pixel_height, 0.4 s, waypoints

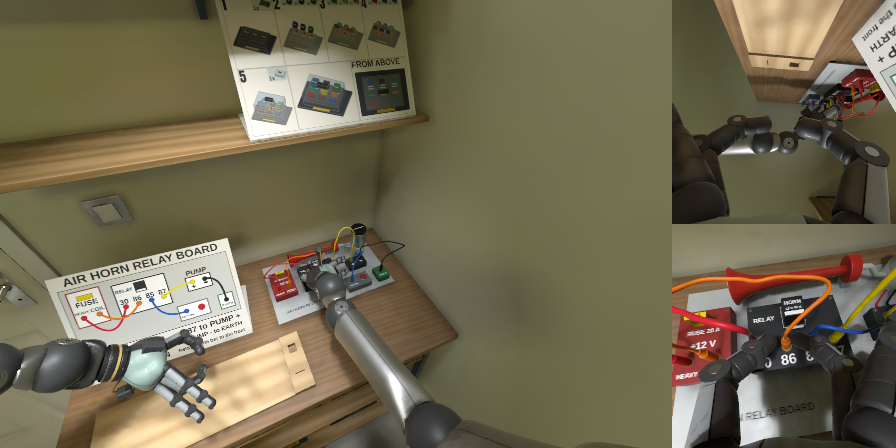R -66 711 599, -23 61 75, 95 -1 31, 14, tips 0 -17 144, 23 98 133, 0 15 146, -23 100 131. L -282 605 264, 67 67 33, -43 -1 90, 21, tips 0 20 129, 23 -103 129, 0 -19 130, -23 -103 129. Base. Camera 792, 0 64 77, 100 0 0

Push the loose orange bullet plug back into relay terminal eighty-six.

R315271080500500500495t500503500i500504496m500496500r500502499 L204358187500500500499t500500500i500500500m500500501r500500500 B500500500
